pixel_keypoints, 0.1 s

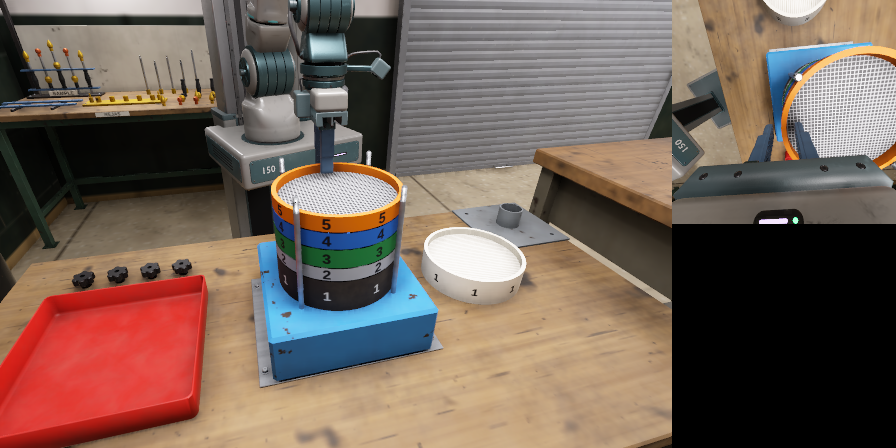R -20 -104 604, -1 87 49, 25 48 -84, 30. Base. Camera 461, 1 -87 -50

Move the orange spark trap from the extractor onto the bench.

R487295502484401502490416502 B500500500
